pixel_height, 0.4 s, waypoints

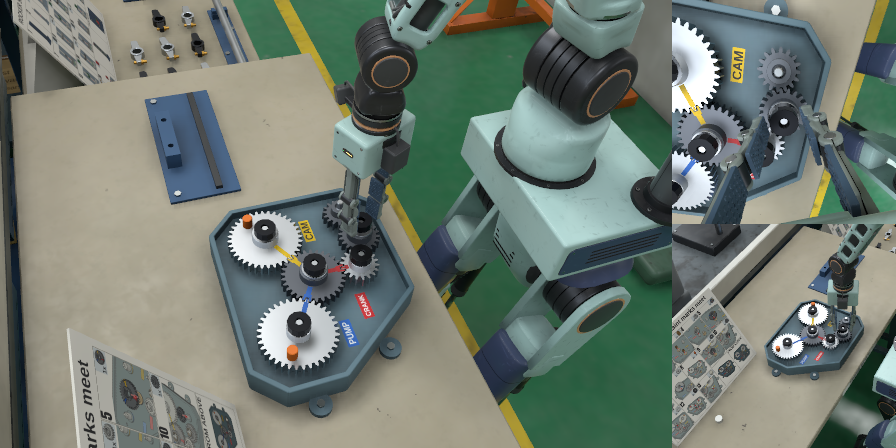R 90 727 653, 0 100 0, 71 -1 70, 40. Base. Camera 828, 5 75 65, 100 -7 0

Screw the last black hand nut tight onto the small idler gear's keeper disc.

R361213101500500501478 B500500500
